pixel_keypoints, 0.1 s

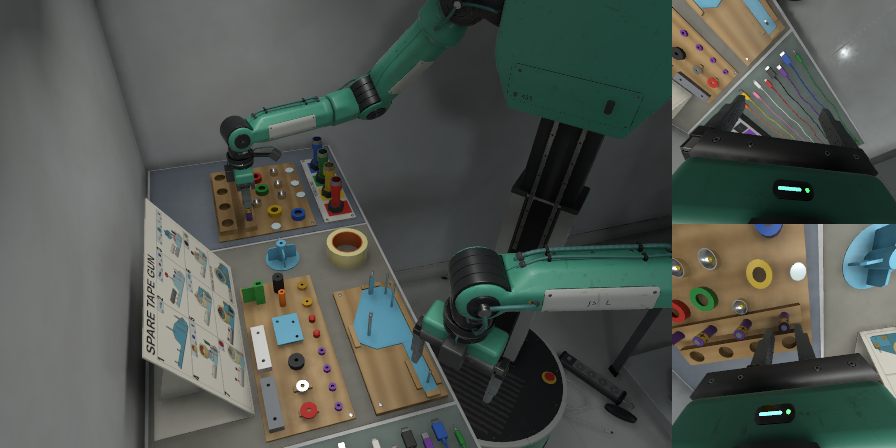R -246 -67 1352, -1 75 66, 26 64 -72, 30. L 180 232 764, 0 75 66, 82 37 -42, 110. Base. Camera 929, 1 -75 -66

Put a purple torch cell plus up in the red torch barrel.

R405410502 L628650500654753500577690500 B500500500
